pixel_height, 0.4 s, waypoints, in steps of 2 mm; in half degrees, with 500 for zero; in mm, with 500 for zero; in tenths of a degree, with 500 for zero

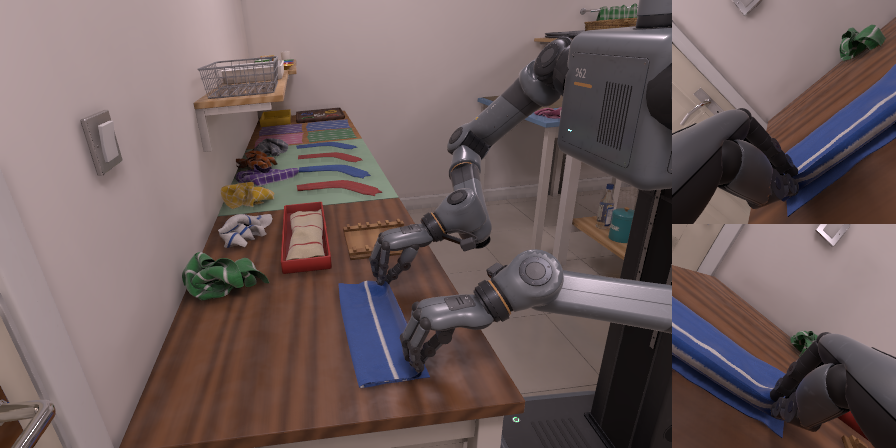R 64 494 808, -42 91 -4, -90 -42 -8, 0, tips 15 38 124, 24 51 125, 6 50 125, -13 48 121. L 93 492 564, -42 91 -4, 90 42 6, 0, tips 16 -36 124, 24 -50 125, 6 -51 125, -13 -48 121. Base. Camera 1325, -3 41 91, 100 8 0

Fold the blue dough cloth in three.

R383277416500500500501t505530487i498482492m500493496r499500500 L415352417t504470487i498517493m500508496r500500500 B500500500
